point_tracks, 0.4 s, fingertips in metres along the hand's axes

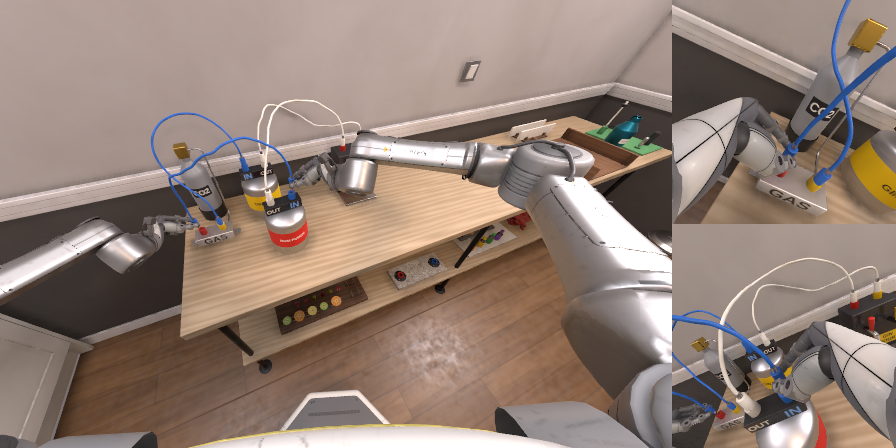R -124 -129 671, -85 33 41, 4 -74 67, 5, tips 16 34 135, 18 62 136, 7 49 67, -11 47 60. L -496 -4 772, 51 -9 86, 80 42 -43, 5, tips 16 -33 135, 20 -61 136, 7 -49 67, -11 -47 60. Base. Camera 664, 0 -68 -73
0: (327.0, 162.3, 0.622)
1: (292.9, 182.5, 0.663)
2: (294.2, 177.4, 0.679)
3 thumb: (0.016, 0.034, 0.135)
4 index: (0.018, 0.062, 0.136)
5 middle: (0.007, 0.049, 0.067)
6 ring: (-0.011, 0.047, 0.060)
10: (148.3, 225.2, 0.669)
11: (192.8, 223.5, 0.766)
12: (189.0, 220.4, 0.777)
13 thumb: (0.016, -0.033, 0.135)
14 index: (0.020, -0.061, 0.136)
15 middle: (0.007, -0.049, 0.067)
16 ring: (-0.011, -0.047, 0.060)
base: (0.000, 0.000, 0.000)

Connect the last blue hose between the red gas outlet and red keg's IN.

0: (324.6, 164.6, 0.624)
1: (290.6, 183.8, 0.666)
2: (291.8, 179.7, 0.679)
3 thumb: (0.017, 0.055, 0.129)
4 index: (0.021, 0.042, 0.128)
10: (151.8, 225.3, 0.675)
11: (195.1, 223.2, 0.773)
12: (192.1, 220.8, 0.782)
13 thumb: (0.022, -0.055, 0.128)
14 index: (0.021, -0.042, 0.128)
